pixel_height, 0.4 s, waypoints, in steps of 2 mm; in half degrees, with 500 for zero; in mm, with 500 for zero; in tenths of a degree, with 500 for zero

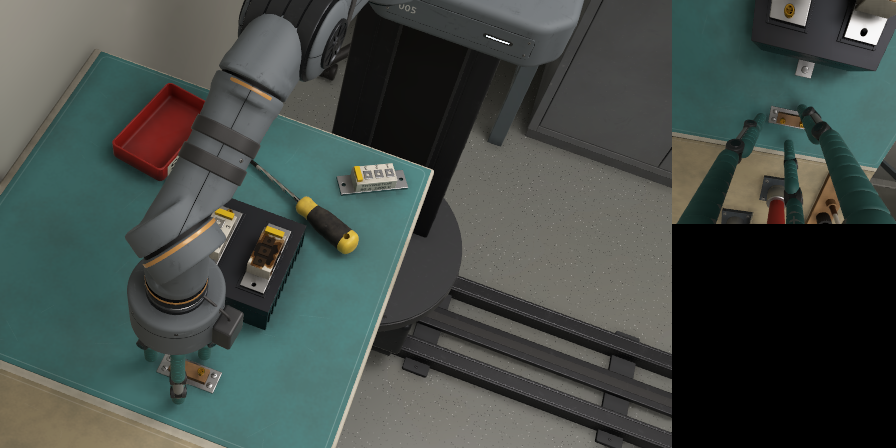R -48 1037 463, 0 100 1, 81 -1 59, 58. Base. Camera 1915, 11 83 55, 99 -14 0

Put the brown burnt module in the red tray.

R177365439500500500506 B500500500
